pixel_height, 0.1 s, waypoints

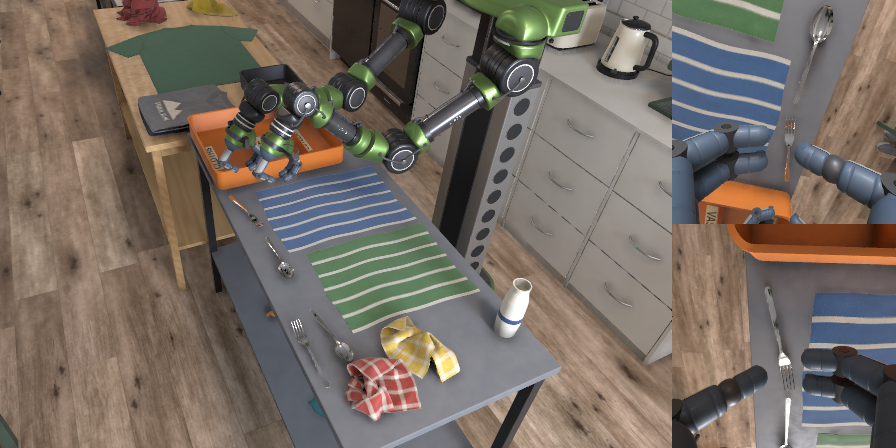R -224 945 1314, 0 100 0, 84 0 54, 26, tips 0 -22 128, 12 22 130, -12 22 130. L -110 880 1179, 0 100 -1, -81 0 -58, 19, tips 0 17 126, 12 -19 129, -12 -19 129. Base. Camera 1083, 4 65 76, 100 -5 0

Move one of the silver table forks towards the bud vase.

R242178114499502500503t500498501i500501501m500501501 L276180204501499500510t500507503i500497501m500497501 B500500500
